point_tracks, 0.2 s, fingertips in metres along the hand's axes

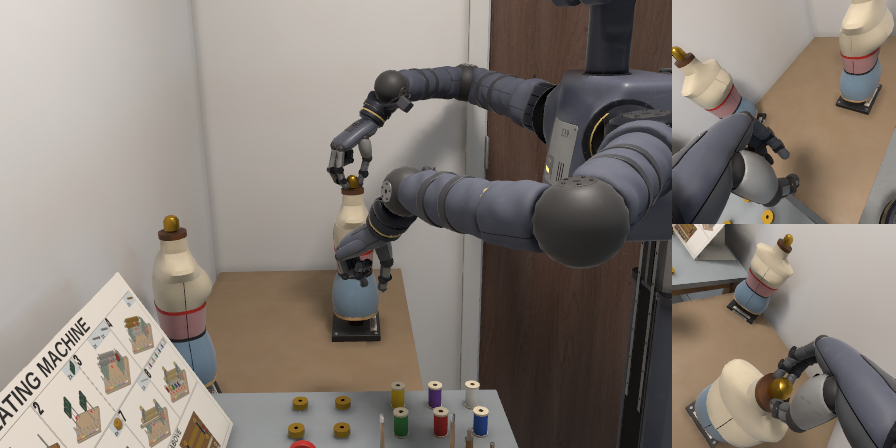R 36 -93 1424, 4 96 29, -93 14 -35, 20, tips 14 29 124, 24 65 125, 6 63 124, -10 40 59, -21 41 53. L 62 98 1107, 19 86 47, 81 14 -57, 10, tips 14 -29 124, 15 -65 126, 6 -44 74, -10 -40 66, -21 -39 60. Base. Camera 680, -3 -96 -29
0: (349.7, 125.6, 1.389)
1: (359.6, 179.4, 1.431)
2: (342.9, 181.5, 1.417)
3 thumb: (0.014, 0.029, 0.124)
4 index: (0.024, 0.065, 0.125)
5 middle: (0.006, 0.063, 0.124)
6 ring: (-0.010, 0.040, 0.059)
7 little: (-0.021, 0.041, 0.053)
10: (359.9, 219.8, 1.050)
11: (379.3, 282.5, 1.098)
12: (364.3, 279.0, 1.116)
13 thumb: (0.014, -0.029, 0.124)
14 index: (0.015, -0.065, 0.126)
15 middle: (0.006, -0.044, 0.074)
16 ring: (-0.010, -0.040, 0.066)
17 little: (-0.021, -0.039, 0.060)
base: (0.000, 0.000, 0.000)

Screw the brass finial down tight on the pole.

0: (349.1, 125.3, 1.387)
1: (356.5, 180.1, 1.422)
2: (344.9, 180.4, 1.423)
3 thumb: (0.017, 0.045, 0.119)
4 index: (0.023, 0.056, 0.123)
5 middle: (0.006, 0.058, 0.122)
6 ring: (-0.010, 0.041, 0.057)
7 little: (-0.021, 0.041, 0.052)
10: (359.7, 220.1, 1.049)
11: (379.1, 282.7, 1.098)
12: (364.1, 279.3, 1.115)
17 little: (-0.022, -0.039, 0.059)
